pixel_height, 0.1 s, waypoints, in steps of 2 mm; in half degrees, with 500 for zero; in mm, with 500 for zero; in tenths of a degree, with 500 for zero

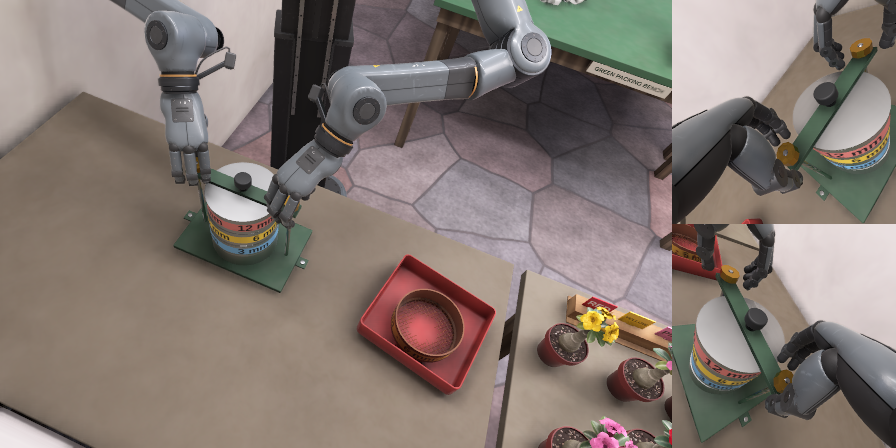R -164 642 556, -1 100 0, 21 1 -98, 47, tips 17 15 124, 26 78 125, 6 78 125, -15 78 121. L 13 640 484, -1 100 0, 72 1 70, 46, tips 17 -15 124, 26 -78 125, 6 -78 124, -15 -78 121. Base. Camera 1639, 12 82 57, 99 -14 0

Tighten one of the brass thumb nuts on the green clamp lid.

R197163498499501500501t500499500i500501500m500500500r500500500 L291201500500501500501t500500500i500500500m500500500r500500500 B500500500
